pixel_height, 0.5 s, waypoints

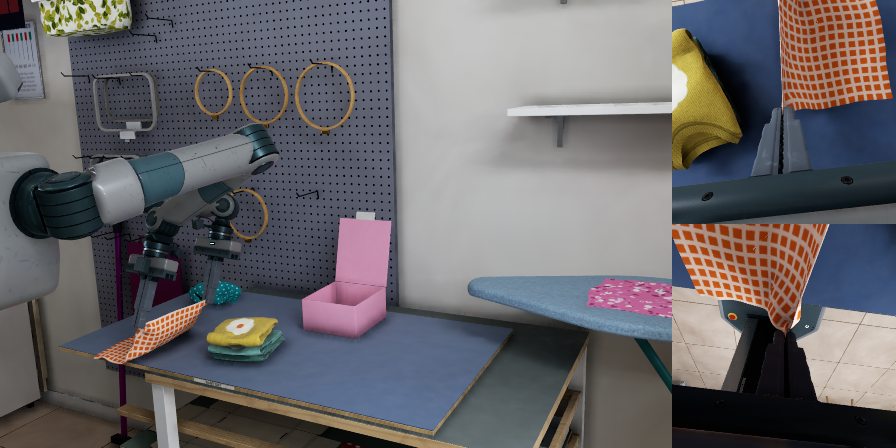R -510 540 1555, -23 91 -35, 86 2 -52, 2. L -373 542 1736, -20 94 -29, -86 -3 52, 1. Base. Camera 657, -1 20 98, 100 4 0

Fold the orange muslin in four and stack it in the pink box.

R128321117494497487498 L196295120496498490499 B500500500
